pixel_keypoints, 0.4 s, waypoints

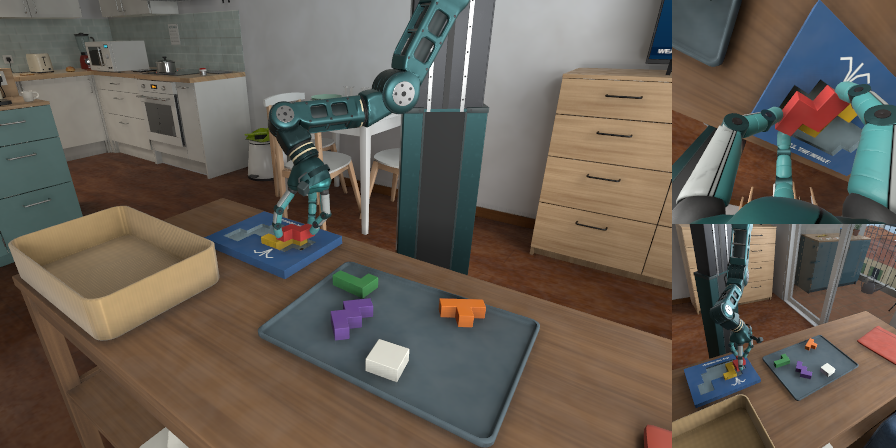R -60 7 967, -3 93 38, -82 -23 52, 57, tips 0 -10 152, 63 36 152, -24 14 153. Base. Camera 475, -2 -91 -42

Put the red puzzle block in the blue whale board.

R473433506483513510463503502t500500500i484490502m512493495
